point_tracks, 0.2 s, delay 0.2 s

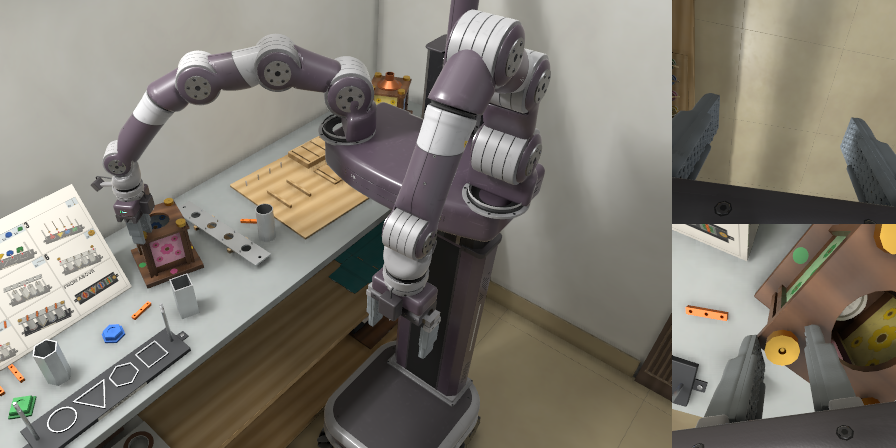R -481 23 1437, 1 76 65, 14 -64 75, 33. L 109 183 980, 1 76 65, 75 42 -51, 94. Base. Camera 1108, -1 -76 -65
0: (129.7, 194.0, 1.359)
1: (136.9, 239.5, 1.417)
2: (145.4, 225.4, 1.457)
10: (403.8, 281.6, 0.902)
11: (427.3, 348.8, 0.951)
12: (372.7, 314.1, 1.009)
base: (0.000, 0.000, 0.000)

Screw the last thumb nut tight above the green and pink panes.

0: (129.3, 194.2, 1.359)
1: (137.2, 234.5, 1.432)
2: (144.5, 230.7, 1.442)
10: (403.8, 281.9, 0.902)
11: (427.3, 349.1, 0.951)
12: (372.7, 314.3, 1.009)
